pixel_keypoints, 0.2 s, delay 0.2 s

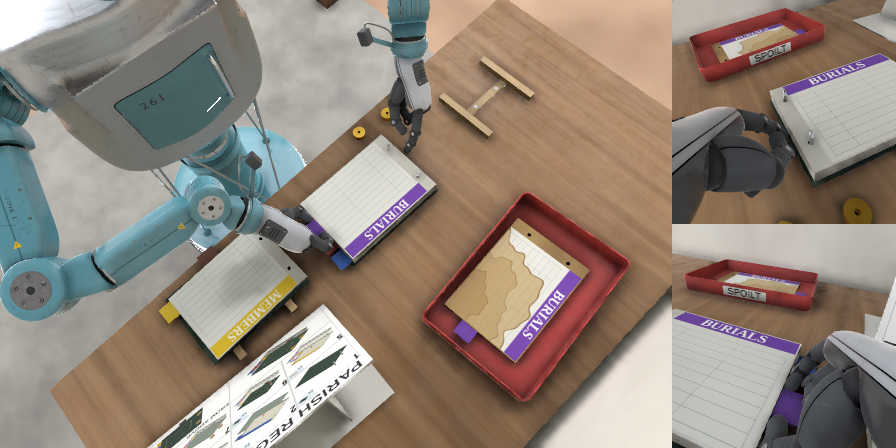R -32 5 934, 50 -10 86, 66 69 -30, 17, tips 16 25 106, 17 70 108, 6 45 63. L 107 -195 973, -38 49 79, -66 -74 13, 0, tips 33 -78 94, 31 -108 122, 5 -40 64. Base. Camera 1711, -10 -33 -94

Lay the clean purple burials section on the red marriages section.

R444512500474488502490514498t499492500i499509500m500499506 L586283500t500500501i498499499m500500500 B500500500
